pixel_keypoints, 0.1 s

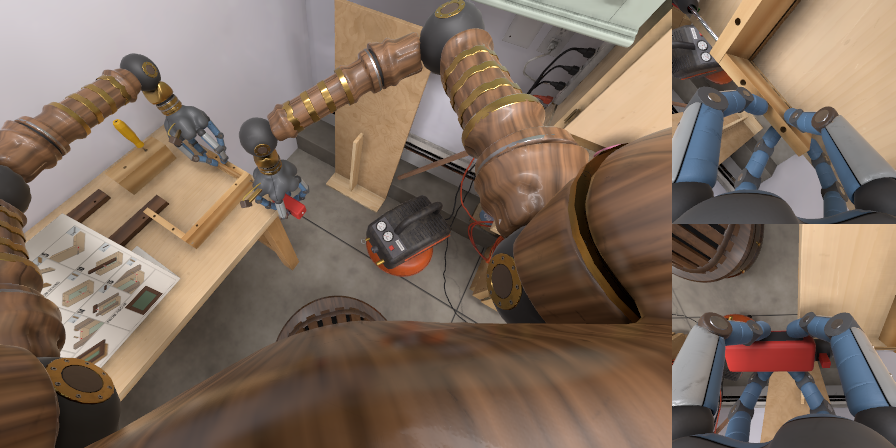R -164 -71 811, 2 42 91, -16 -89 42, 45, tips 0 -37 177, 29 -10 175, -11 28 173, -35 6 175. L -403 -221 853, 32 57 76, -54 77 -35, 13, tips 0 14 180, 40 -1 173, -2 -19 178, -58 0 181. Base. Camera 743, 0 -42 -91

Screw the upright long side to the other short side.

R439430501447473505446454497t500532482i465511476m511468478r539494476 L359364518382411521386405516t500489494i491504502m500506497r517501497 B500500500
